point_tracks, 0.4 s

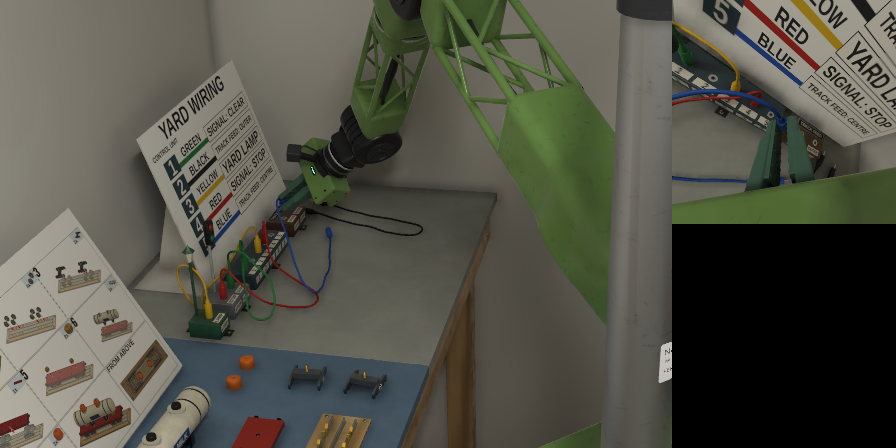R -98 -33 2049, -66 52 54, -35 -85 40, 10. Base. Camera 945, -7 -90 -44
0: (324.1, 168.7, 1.983)
1: (284.2, 211.8, 2.043)
2: (278.8, 198.0, 2.055)
base: (0.000, 0.000, 0.000)

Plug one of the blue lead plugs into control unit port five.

0: (319.4, 177.6, 1.996)
1: (271.7, 213.8, 2.047)
2: (273.6, 207.3, 2.063)
